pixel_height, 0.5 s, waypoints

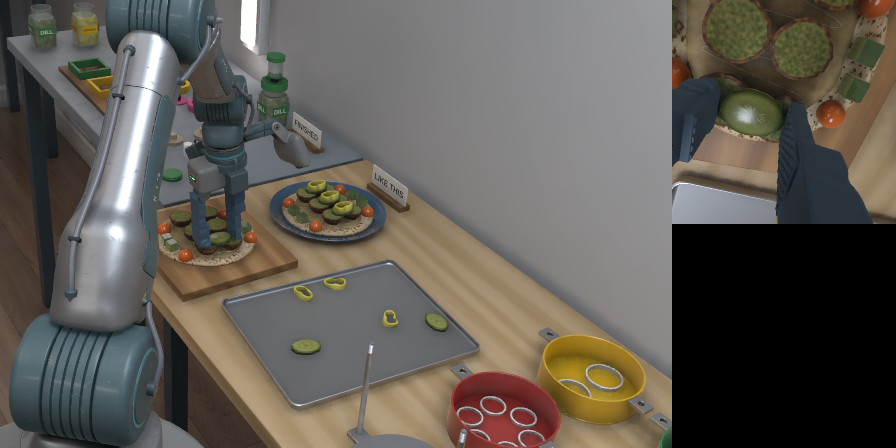R -107 808 1286, 9 99 6, 82 -10 57, 45. Base. Camera 868, 5 52 85, 100 -9 0

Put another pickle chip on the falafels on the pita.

R231226067500500500504 B500500500
